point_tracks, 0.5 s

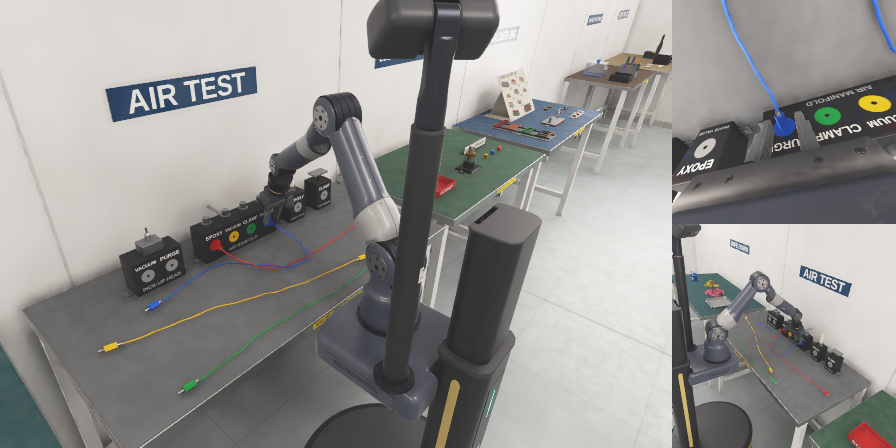R -217 -20 1454, -26 72 64, -66 35 -66, 32. Base. Camera 800, 3 -86 -50
0: (276.4, 189.6, 1.377)
1: (276.2, 214.5, 1.471)
2: (264.3, 219.9, 1.437)
base: (0.000, 0.000, 0.000)

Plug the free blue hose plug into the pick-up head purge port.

0: (253.5, 192.9, 1.285)
1: (249.5, 220.2, 1.373)
2: (241.0, 227.9, 1.330)
